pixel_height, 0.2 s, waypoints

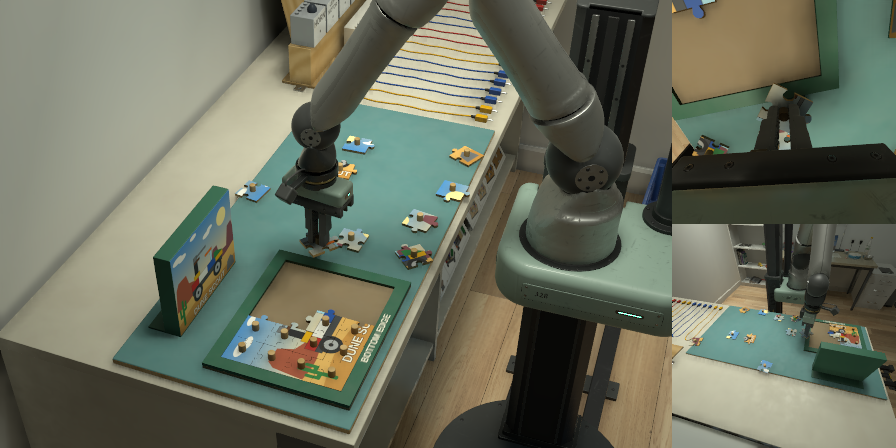R -38 1040 1295, 0 100 0, -88 0 48, 11. Camera 1115, -1 62 79, 100 1 0

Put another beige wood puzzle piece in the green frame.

R298278075499442500489
